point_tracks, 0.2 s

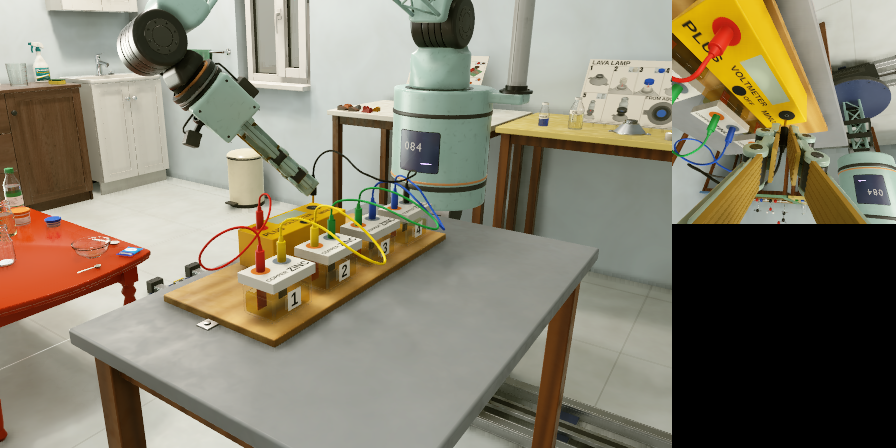R -61 -79 1030, 65 58 50, -40 -29 87, 11. Camera 388, 0 -95 -32
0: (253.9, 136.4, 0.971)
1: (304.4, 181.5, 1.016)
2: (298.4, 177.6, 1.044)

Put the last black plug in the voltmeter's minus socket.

0: (253.9, 137.5, 0.971)
1: (303.3, 181.6, 1.022)
2: (299.4, 179.1, 1.039)
